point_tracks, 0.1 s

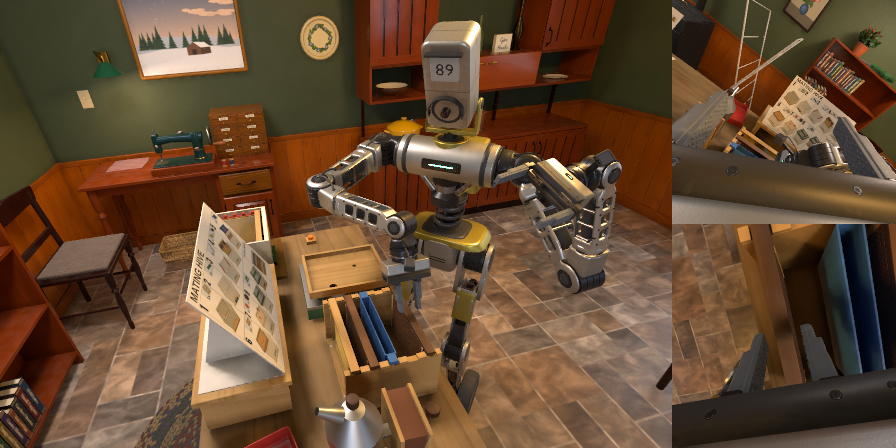R 185 205 915, 13 98 18, -97 16 -17, 35. L 362 -47 704, -92 30 -27, -40 -75 53, 110. Base. Camera 826, -5 -86 -51
0: (403.6, 258.8, 0.893)
1: (418.4, 302.1, 0.919)
2: (397.9, 306.4, 0.910)
10: (566.5, 182.0, 0.737)
11: (499.3, 176.1, 0.739)
12: (544.4, 223.6, 0.670)
base: (0.000, 0.000, 0.000)

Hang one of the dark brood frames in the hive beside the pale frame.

0: (404.4, 259.9, 0.893)
1: (419.3, 303.3, 0.918)
2: (398.8, 307.7, 0.909)
10: (566.3, 182.0, 0.737)
11: (499.1, 176.0, 0.739)
12: (544.2, 223.5, 0.670)
